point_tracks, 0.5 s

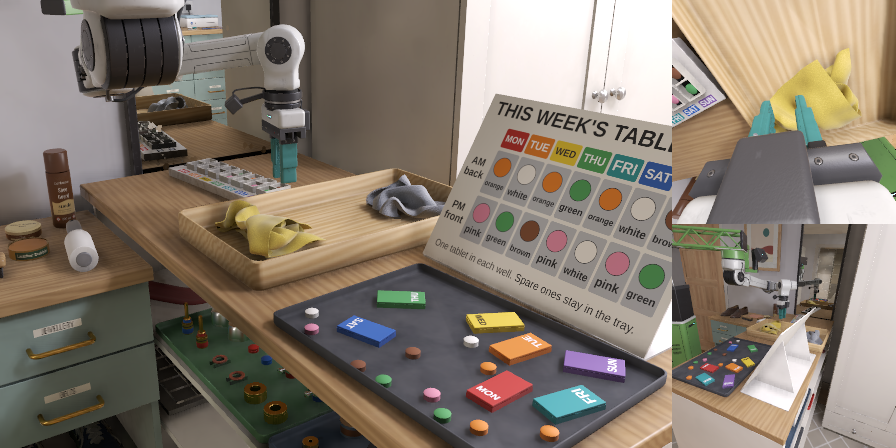R -94 -93 1280, 0 94 34, 42 31 -85, 29. Base. Camera 464, 0 -94 -34
0: (281.6, 107.1, 1.239)
1: (278.6, 169.0, 1.301)
2: (288.4, 175.8, 1.259)
base: (0.000, 0.000, 0.000)

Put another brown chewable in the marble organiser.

0: (312.1, 123.5, 1.109)
1: (307.1, 191.5, 1.171)
2: (319.1, 199.9, 1.129)
